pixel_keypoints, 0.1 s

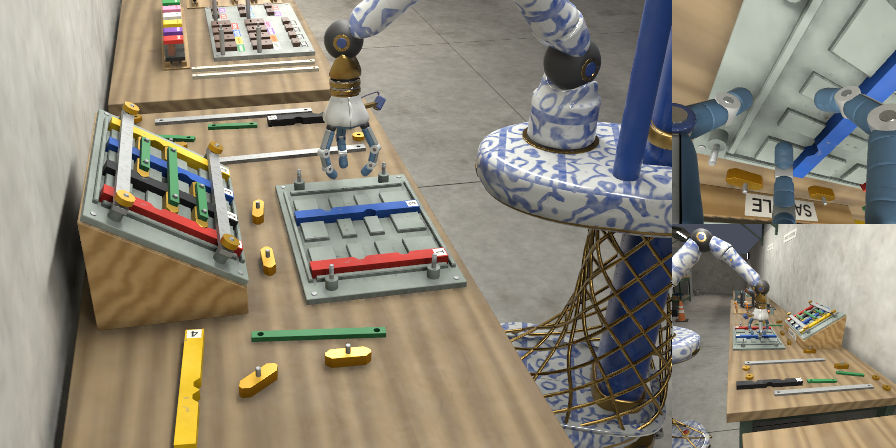R 22 -112 1606, 3 92 38, 19 37 -91, 57, tips 0 -37 147, 31 18 146, -32 18 146. Base. Camera 784, 0 -86 -51

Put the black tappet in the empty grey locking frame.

R503310533500385534508405533t500500500i500500500m500500500
